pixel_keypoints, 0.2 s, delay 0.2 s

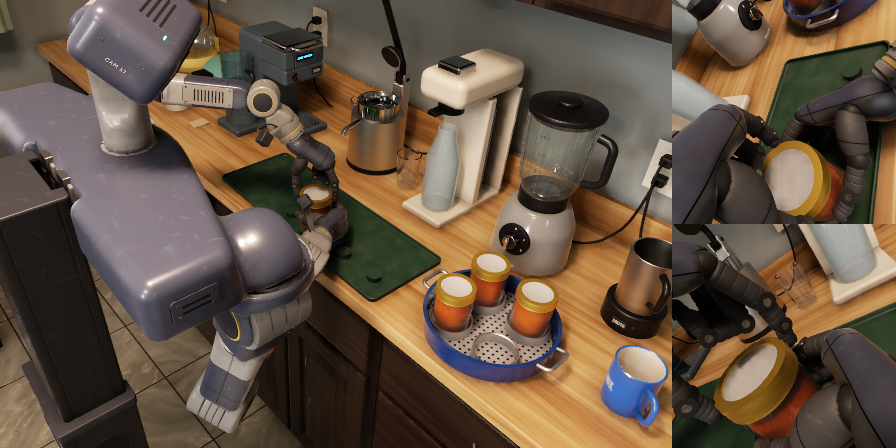R -46 -30 1336, -44 -27 86, 89 -26 37, 64, tips 16 7 124, 21 85 125, 4 86 125, -13 87 122, -27 83 109. L -45 -70 1304, -3 80 59, -98 -13 13, 46, tips 15 -7 125, 14 -89 126, 6 -45 62, -10 -42 56, -22 -41 51. Base. Camera 841, 2 -80 -60

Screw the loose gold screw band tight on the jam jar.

R502499501465484503492473499t500534494i500483498m501489499r500495500l500499500 L479382500473445509485461491t501484499i502520500m500500500r500500500l500500500 B500500500
